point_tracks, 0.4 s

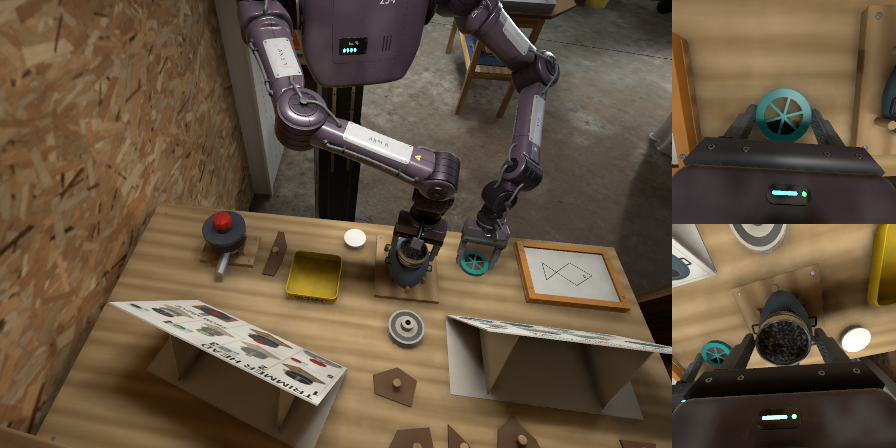R 195 69 957, -3 62 78, -96 -23 14, 86. L 389 105 1058, -9 83 55, -98 -18 11, 77. Base. Camera 902, 3 -62 -78
0: (421.9, 220.7, 0.863)
1: (432.9, 255.4, 0.949)
2: (391.2, 245.5, 0.964)
10: (487.1, 225.0, 0.992)
11: (456.3, 257.3, 1.063)
12: (491.5, 263.7, 1.053)
base: (0.000, 0.000, 0.000)

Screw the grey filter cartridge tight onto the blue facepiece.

0: (423.9, 214.7, 0.849)
1: (435.3, 250.5, 0.935)
2: (392.9, 240.9, 0.951)
10: (487.1, 225.2, 0.993)
11: (458.8, 257.9, 1.063)
12: (488.9, 263.5, 1.054)
